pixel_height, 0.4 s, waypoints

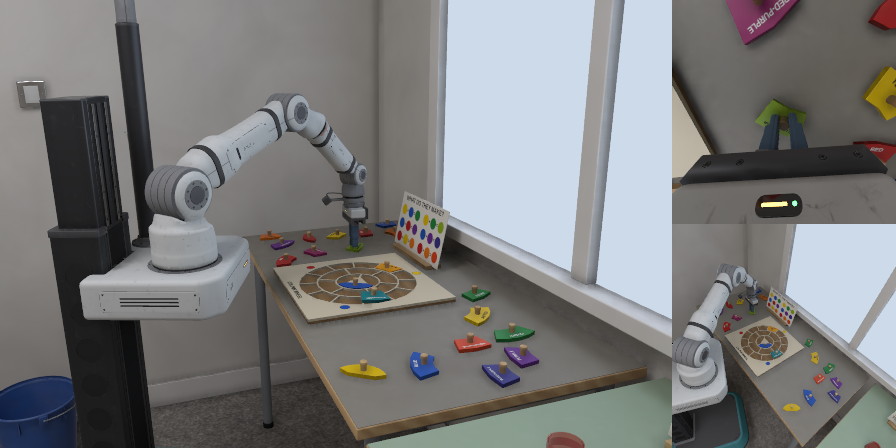R 46 553 1811, 0 100 0, -24 0 97, 13. Base. Camera 575, -1 26 97, 100 2 0

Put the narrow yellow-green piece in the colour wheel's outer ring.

R355233053500500500487
